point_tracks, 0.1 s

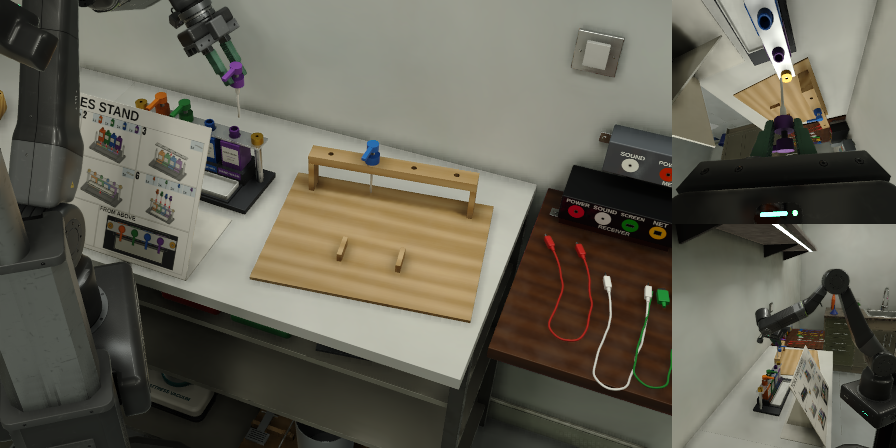R -202 -294 1762, 48 83 29, 62 -56 56, 27. Base. Camera 2095, 1 -74 -67
0: (200.9, 19.6, 1.727)
1: (224.5, 79.6, 1.749)
2: (240.8, 68.5, 1.776)
base: (0.000, 0.000, 0.000)

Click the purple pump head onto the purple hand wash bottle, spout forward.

0: (193.3, 20.0, 1.753)
1: (219.8, 77.5, 1.766)
2: (234.5, 67.6, 1.794)
